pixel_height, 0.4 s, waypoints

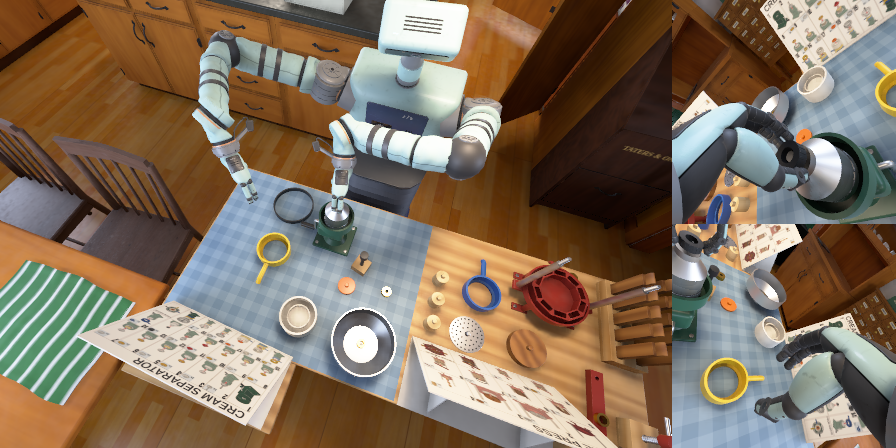R -216 689 466, 0 100 0, 43 0 -90, 48, tips 13 9 104, 20 70 105, 5 70 105. L 27 736 462, 0 100 0, 2 0 100, 33, tips 13 -16 105, 20 -62 105, 5 -62 105. Base. Camera 970, 3 88 47, 100 -3 0

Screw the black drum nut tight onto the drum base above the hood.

R248189282500500500499t500500500i500501500m500500500 L336201234500504500490t500494500i500504500m500505500
